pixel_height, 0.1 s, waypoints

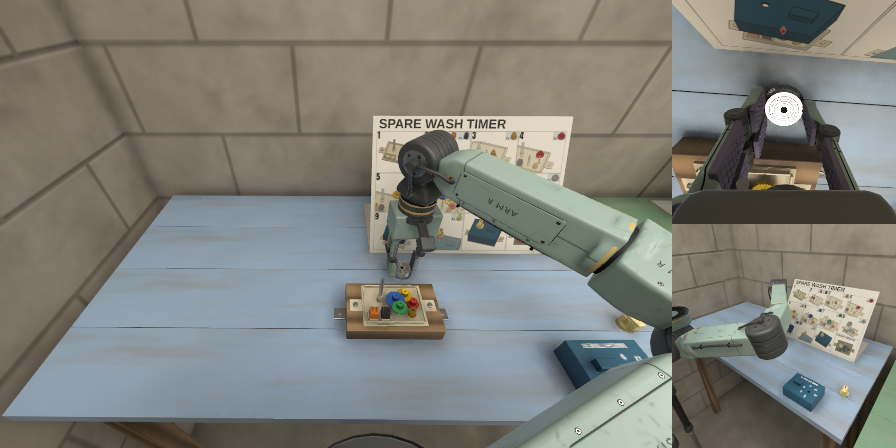R 142 449 394, 0 100 0, 100 0 6, 36. Base. Camera 478, 0 65 76, 100 0 0

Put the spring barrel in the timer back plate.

R402260036500499500497 B500500500
